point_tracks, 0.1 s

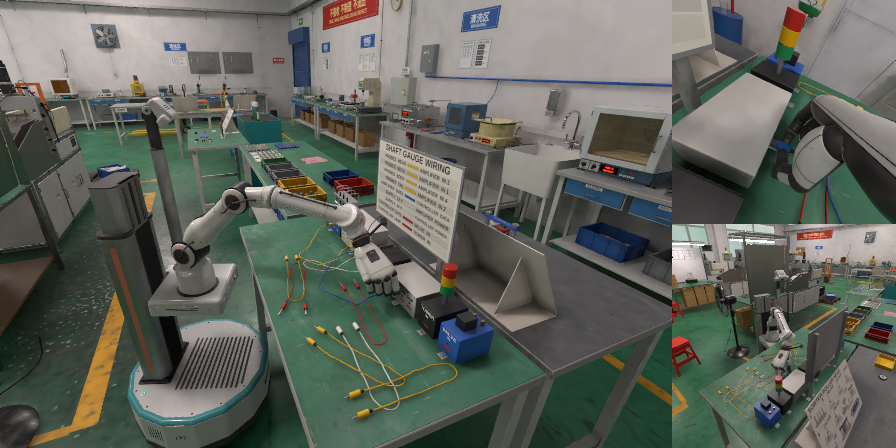R 181 240 1153, 24 84 48, 38 38 -84, 0, tips 26 50 154, 26 79 156, 9 64 89, -15 61 80, -31 59 73. Base. Camera 1554, 0 -91 -42
0: (381.4, 265.6, 1.095)
1: (386.0, 291.1, 1.162)
2: (389.1, 294.4, 1.144)
3: (0.026, 0.050, 0.154)
4: (0.026, 0.079, 0.156)
5: (0.009, 0.064, 0.089)
6: (-0.015, 0.061, 0.080)
7: (-0.031, 0.059, 0.073)
base: (0.000, 0.000, 0.000)

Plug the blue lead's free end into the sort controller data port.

0: (382.3, 265.3, 1.097)
1: (386.9, 290.8, 1.163)
2: (389.9, 294.0, 1.146)
3: (0.028, 0.060, 0.150)
4: (0.028, 0.068, 0.149)
6: (-0.015, 0.061, 0.079)
7: (-0.030, 0.059, 0.073)
